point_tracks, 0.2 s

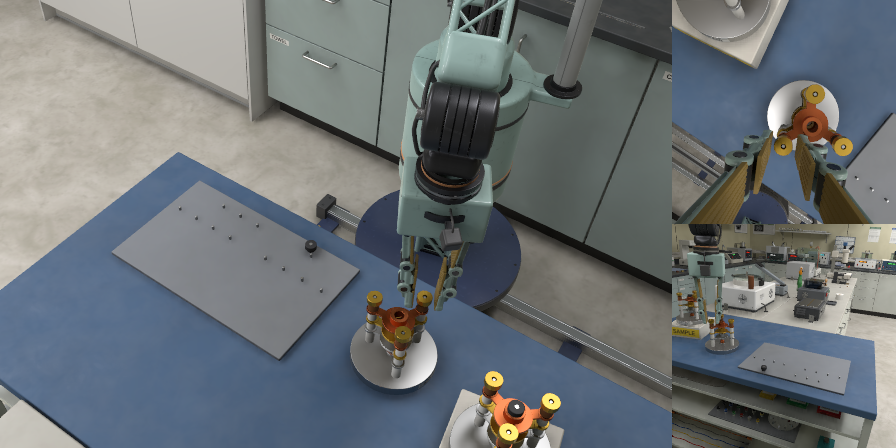R 138 105 1188, -4 69 73, -99 -11 4, 33. Base. Camera 1939, 4 -69 -73
0: (434.8, 238.9, 1.100)
1: (441.5, 292.8, 1.187)
2: (407.2, 289.0, 1.189)
base: (0.000, 0.000, 0.000)

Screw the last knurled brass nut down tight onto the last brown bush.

0: (434.9, 238.4, 1.100)
1: (440.7, 287.8, 1.192)
2: (408.0, 293.2, 1.182)
